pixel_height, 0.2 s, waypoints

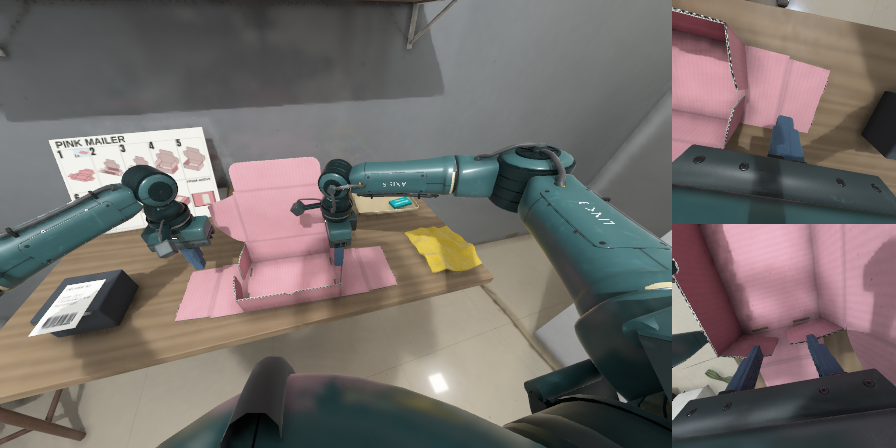R 0 428 388, -1 100 2, -18 -2 98, 62. L -319 412 333, 0 100 0, -99 0 -17, 0. Base. Head -14 41. Camera 515, 0 66 75, 100 0 0

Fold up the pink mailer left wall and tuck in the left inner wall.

R335254071498500499502 L183272071500500499500 B500500500 E500500
